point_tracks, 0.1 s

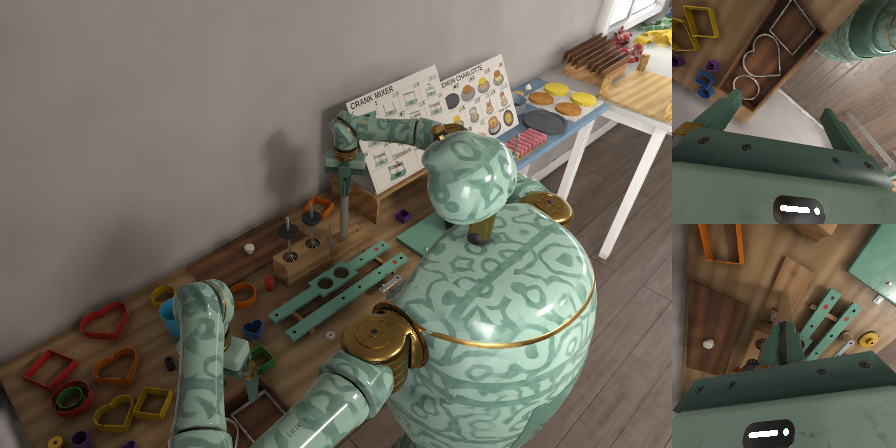R 26 -98 1533, 0 76 65, 99 8 -9, 8. L -203 287 937, 0 77 64, 95 20 -23, 110. Base. Camera 1943, 0 -76 -65
0: (344.4, 154.7, 1.455)
1: (339.0, 189.1, 1.535)
2: (348.4, 189.8, 1.532)
10: (211.1, 341.6, 0.860)
11: (254.5, 393.4, 0.922)
12: (188.7, 374.0, 0.952)
base: (0.000, 0.000, 0.000)

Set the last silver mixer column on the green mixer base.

0: (350.1, 148.2, 1.438)
1: (345.7, 183.5, 1.516)
2: (352.7, 183.7, 1.515)
10: (211.3, 341.9, 0.860)
11: (254.7, 393.7, 0.922)
12: (188.8, 374.3, 0.952)
